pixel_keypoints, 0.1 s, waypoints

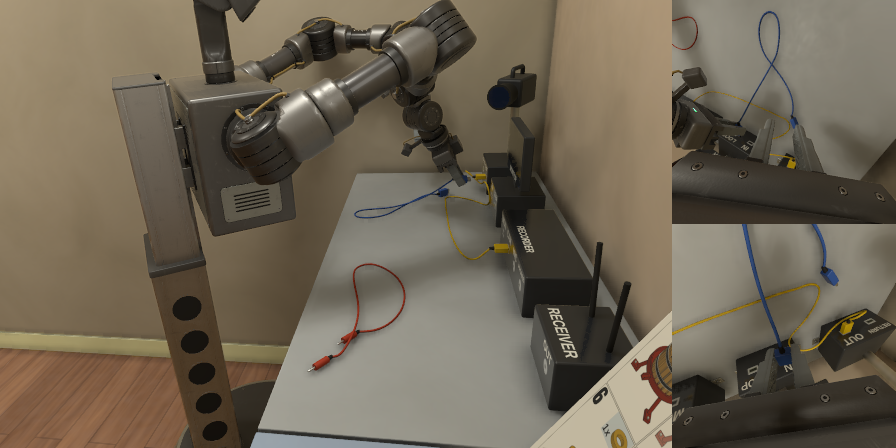R 319 -119 1289, 55 67 50, 8 -64 77, 20. L 231 -247 1411, 8 100 -3, 18 1 98, 27. Base. Camera 1391, -7 -91 -41

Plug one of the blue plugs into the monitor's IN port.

R605384525626442517626437506 L577306501580371501580366501 B500500500
